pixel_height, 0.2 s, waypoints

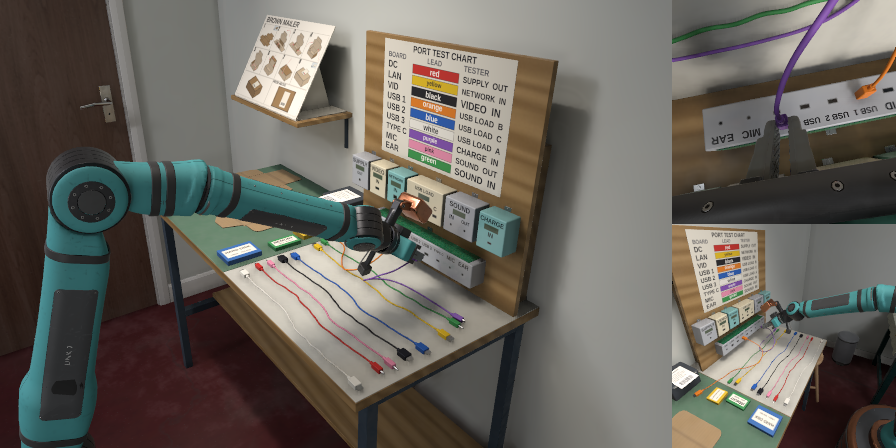R 191 668 1201, 61 59 53, -65 -1 76, 11. Base. Camera 781, 0 44 90, 100 1 0

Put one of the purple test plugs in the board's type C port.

R422254110500511499490
